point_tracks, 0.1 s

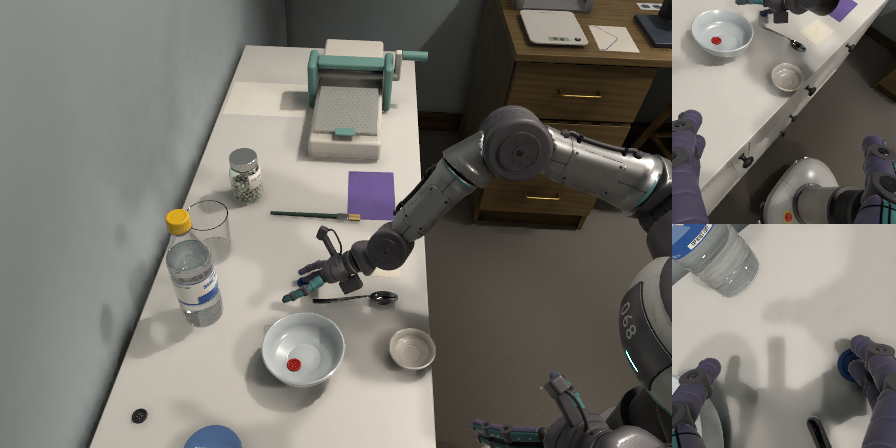R -61 98 871, -83 39 40, 27 -34 90, 71, tips 0 -41 96, 8 41 97, -8 41 96. L 185 181 546, -34 -6 94, 84 -46 28, 83, tips 0 50 96, 8 -49 97, -8 -49 97. Camera 726, 1 -70 -71
0: (360.5, 257.2, 0.824)
1: (286.6, 298.1, 0.830)
2: (305.8, 272.6, 0.913)
3: (0.000, -0.041, 0.096)
4: (0.008, 0.041, 0.097)
5: (-0.008, 0.041, 0.096)
10: (619.5, 460.4, 0.433)
11: (558.0, 376.6, 0.560)
12: (480.3, 433.6, 0.532)
13: (0.000, 0.050, 0.096)
14: (0.008, -0.049, 0.097)
15: (-0.008, -0.049, 0.097)

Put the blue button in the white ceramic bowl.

0: (372.0, 256.1, 0.826)
1: (297.3, 294.3, 0.836)
2: (317.7, 269.7, 0.918)
3: (0.000, -0.042, 0.096)
4: (0.008, 0.040, 0.096)
5: (-0.008, 0.043, 0.096)
10: (619.3, 460.0, 0.433)
11: (557.8, 376.4, 0.560)
12: (480.2, 433.3, 0.532)
